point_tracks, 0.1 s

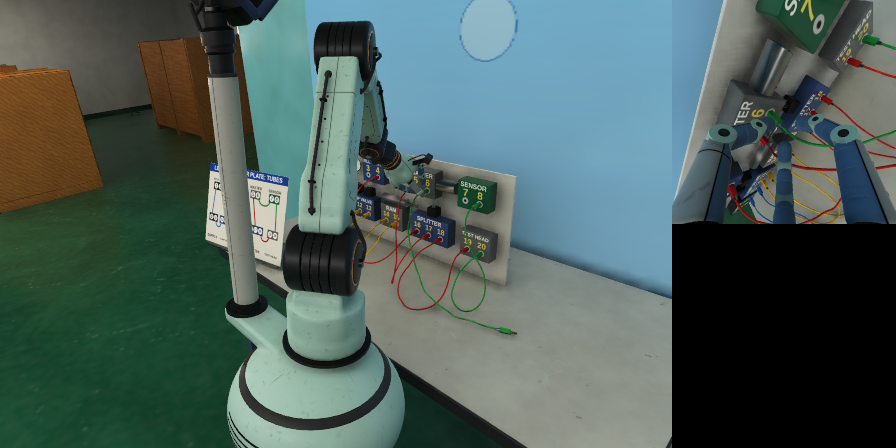R 243 -108 1295, 60 41 69, -49 87 -9, 29, tips 0 -21 147, 20 12 148, -20 12 148. Base. Camera 738, -7 -91 -41
0: (397.0, 165.9, 1.212)
1: (421.5, 179.0, 1.297)
2: (413.6, 193.4, 1.292)
3: (0.000, -0.021, 0.147)
4: (0.020, 0.012, 0.148)
5: (-0.020, 0.012, 0.148)
base: (0.000, 0.000, 0.000)

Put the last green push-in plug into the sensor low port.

0: (401.8, 164.8, 1.174)
1: (428.6, 179.9, 1.252)
2: (420.7, 193.0, 1.250)
3: (0.000, -0.020, 0.147)
4: (0.017, 0.010, 0.147)
5: (-0.018, 0.010, 0.147)
